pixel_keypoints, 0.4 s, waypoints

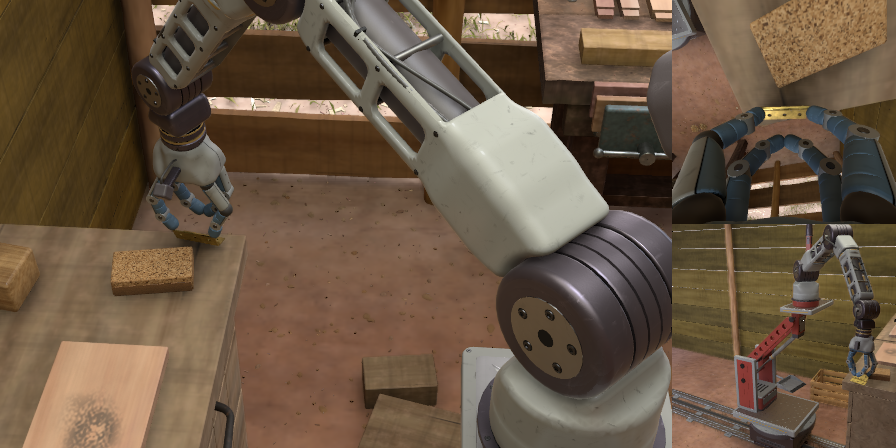R -194 -11 1559, 4 69 72, -96 -18 23, 45, tips 18 -28 147, 18 33 147, -18 6 145, -18 -6 145. Base. Camera 1919, -1 -75 -66

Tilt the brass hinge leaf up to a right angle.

R361381519382495506349486504t500507498i500491498m500495498r500505498 B499500500
